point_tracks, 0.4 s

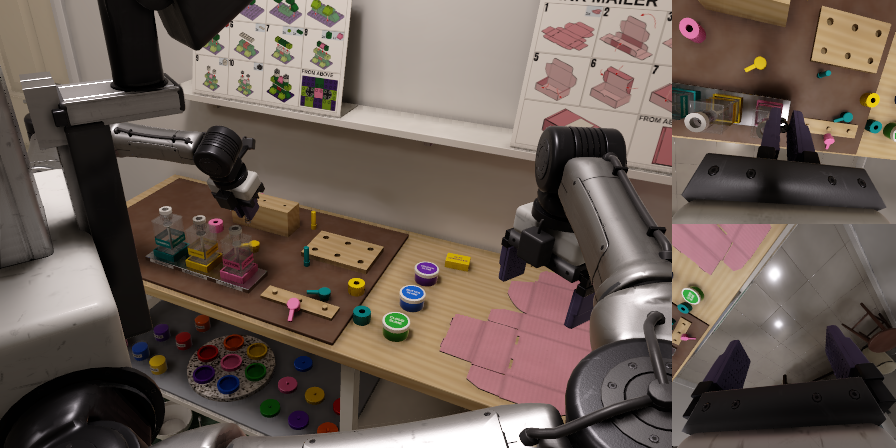R 257 82 659, -1 86 51, 50 44 -74, 94. L -187 -32 1129, 18 59 79, 90 23 -38, 12. Base. Camera 728, 1 -86 -51
0: (565.7, 203.5, 0.599)
1: (509.1, 266.0, 0.702)
2: (582.5, 315.5, 0.617)
10: (227.1, 169.9, 1.035)
11: (252.9, 209.5, 1.123)
12: (240.2, 206.2, 1.135)
base: (0.000, 0.000, 0.000)

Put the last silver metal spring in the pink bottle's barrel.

0: (565.7, 203.4, 0.599)
1: (509.2, 265.9, 0.702)
2: (582.7, 315.4, 0.617)
10: (213.6, 172.8, 1.028)
11: (239.5, 212.4, 1.117)
12: (228.0, 209.5, 1.128)
